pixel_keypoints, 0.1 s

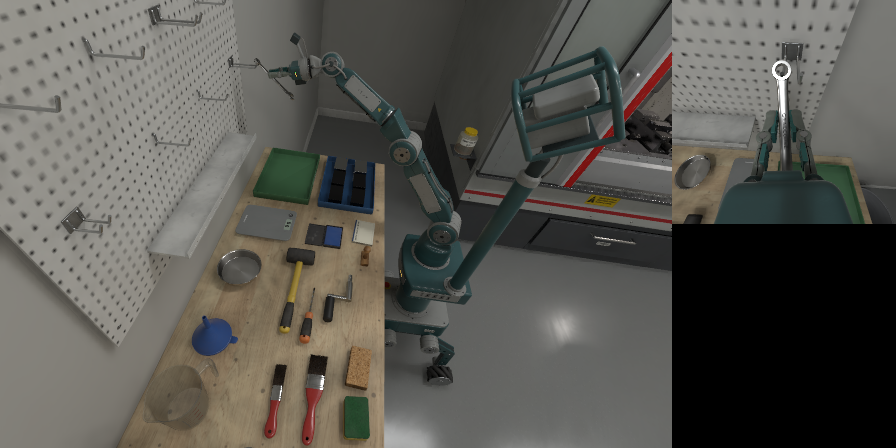R -208 -494 1023, -99 6 14, 4 -77 64, 12. Base. Camera 1857, 10 -69 -72

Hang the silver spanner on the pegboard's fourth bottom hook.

R470273508434281508436276502 B500500500
